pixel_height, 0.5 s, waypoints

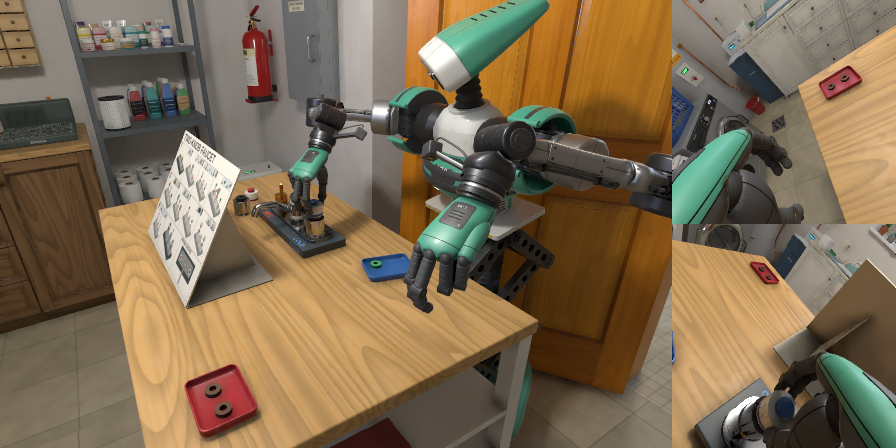R -69 409 969, 1 100 -2, -60 -1 -80, 36, tips 16 20 124, 25 71 126, 5 71 125, -10 43 56, -22 42 51. L 128 348 501, 0 100 0, 75 0 66, 40, tips 14 -19 124, 24 -74 125, 7 -74 125, -10 -40 66, -21 -39 59. Base. Camera 519, -1 43 90, 100 3 0

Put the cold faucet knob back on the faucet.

R315190151501497499524t499489500i499513500m501513500r501497505l501498506 L435291171500500500500t500500500i500500500m500500500r500500499l500500500 B500500500
